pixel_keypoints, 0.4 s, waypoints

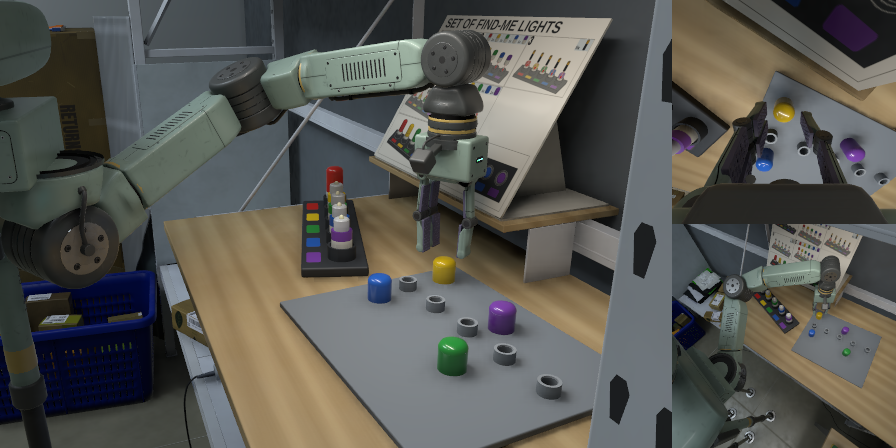R 153 22 869, 0 95 32, 77 20 -60, 43. Base. Camera 376, -1 -94 -33

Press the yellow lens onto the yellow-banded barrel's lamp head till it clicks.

R613408503 B500500500
